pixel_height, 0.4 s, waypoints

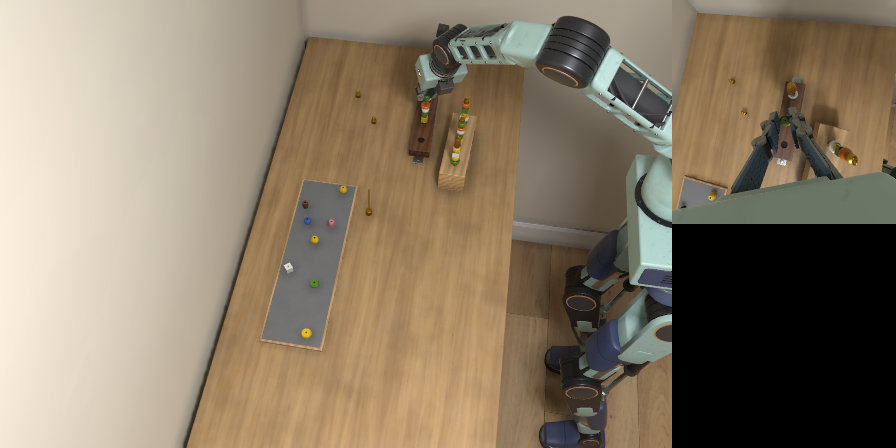R 168 1341 1282, -11 90 42, 97 1 24, 17. Base. Camera 1468, -3 83 56, 100 3 0

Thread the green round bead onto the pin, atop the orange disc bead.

R426094117500500500498
